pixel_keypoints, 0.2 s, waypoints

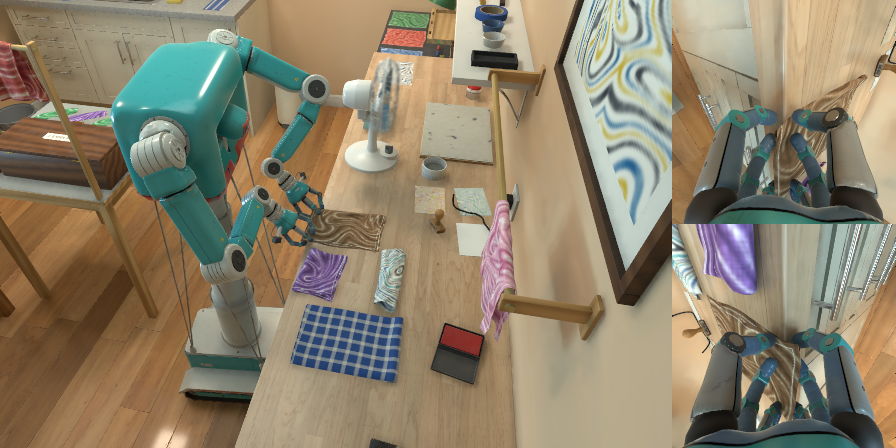R -91 43 1554, 71 54 45, -38 -23 89, 28, tips 0 -21 122, 21 0 122, 0 20 122, -20 0 122. L -65 -44 1648, 68 66 32, 67 -74 10, 27, tips 0 21 122, 19 0 122, 0 -19 122, -19 0 122. Base. Camera 2011, -1 -73 -69

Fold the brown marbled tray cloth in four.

R443487500473520503469515497t500506498i491500497m500492497r509500497 L456444500484473500477485501t500497500i496500499m500504499r504500499
